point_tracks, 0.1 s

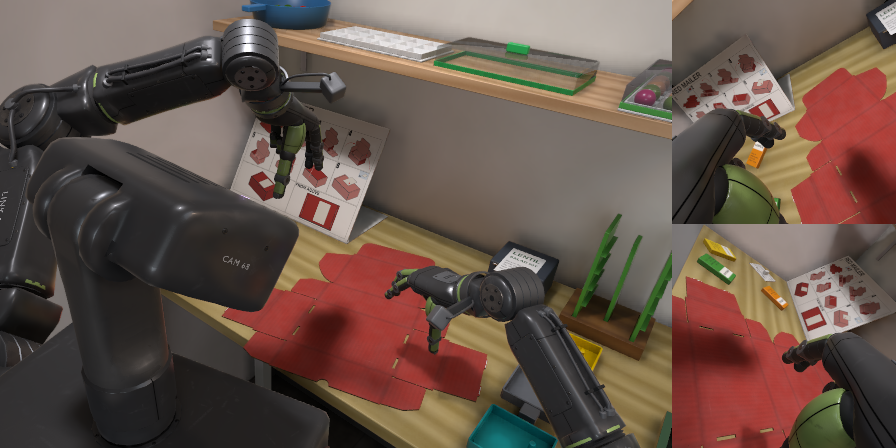R 129 158 901, -21 69 70, -49 -69 53, 96, tips 15 -12 123, 24 105 124, 6 106 125, -10 40 66, -21 39 60. L -58 -74 816, -6 87 50, -39 44 -81, 96, tips 15 12 123, 24 -105 124, 6 -106 125, -10 -40 66, -22 -39 60. Base. Camera 715, 6 -86 -50
0: (436.2, 272.8, 0.817)
1: (432.5, 345.3, 0.870)
2: (392.9, 291.1, 0.931)
3: (0.015, -0.012, 0.123)
4: (0.024, 0.105, 0.124)
5: (0.006, 0.106, 0.125)
6: (-0.010, 0.040, 0.066)
7: (-0.021, 0.039, 0.060)
10: (298.6, 96.8, 0.757)
11: (278.4, 189.3, 0.769)
12: (312.8, 161.3, 0.863)
13: (0.015, 0.012, 0.123)
14: (0.024, -0.105, 0.124)
15: (0.006, -0.106, 0.125)
16: (-0.010, -0.040, 0.066)
17: (-0.022, -0.039, 0.060)
base: (0.000, 0.000, 0.000)

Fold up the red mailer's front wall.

0: (433.8, 271.5, 0.823)
1: (429.9, 342.2, 0.877)
2: (391.8, 292.4, 0.934)
3: (0.015, -0.003, 0.124)
4: (0.024, 0.093, 0.125)
5: (0.006, 0.097, 0.125)
10: (297.2, 101.5, 0.757)
11: (278.8, 192.9, 0.775)
12: (311.4, 165.3, 0.862)
13: (0.015, 0.003, 0.124)
14: (0.024, -0.093, 0.125)
15: (0.006, -0.097, 0.125)
17: (-0.022, -0.039, 0.059)
